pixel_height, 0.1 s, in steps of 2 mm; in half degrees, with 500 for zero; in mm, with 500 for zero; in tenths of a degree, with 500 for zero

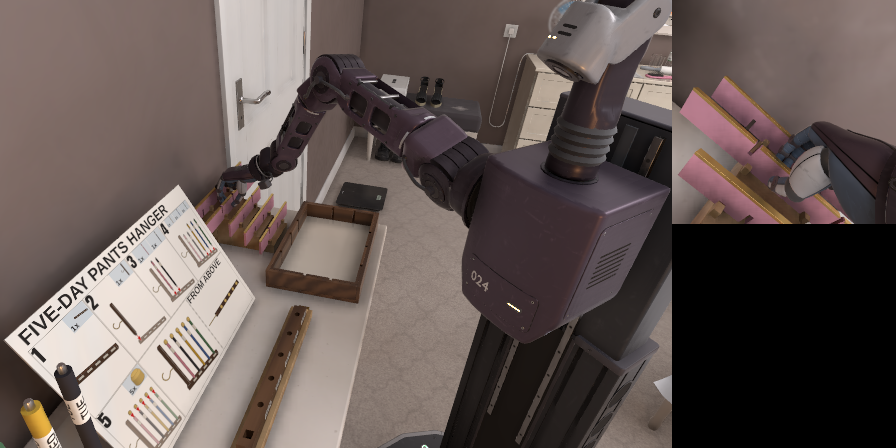R -237 595 1007, -27 96 6, -94 -28 21, 15, tips 13 26 105, 20 54 106, 5 53 105, -8 34 56, -18 33 50. Base. Camera 1467, 3 54 84, 100 -6 0

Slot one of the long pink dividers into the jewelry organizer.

R228200436500500500490t501509499i498494498m499494497r500500500l500499499
